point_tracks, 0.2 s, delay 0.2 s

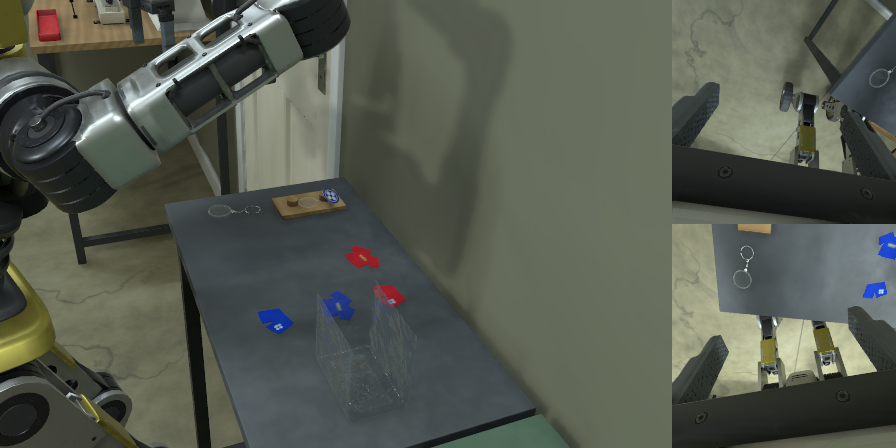R -139 -247 1051, -4 85 53, 65 43 -63, 109. L -349 -342 1296, -4 85 53, 65 42 -63, 110. Base. Camera 672, 4 -85 -53
0: (242.8, -16.7, 0.987)
1: (222.5, 52.2, 1.091)
2: (269.7, 75.5, 1.010)
10: (145.3, -20.9, 1.232)
11: (169.2, 53.3, 1.255)
12: (136.2, 35.7, 1.337)
base: (0.000, 0.000, 0.000)

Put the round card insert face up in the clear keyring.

0: (271.1, 18.1, 1.036)
1: (260.4, 85.2, 1.123)
2: (275.7, 99.2, 1.079)
10: (145.4, -20.9, 1.232)
11: (169.3, 53.3, 1.255)
12: (136.3, 35.7, 1.337)
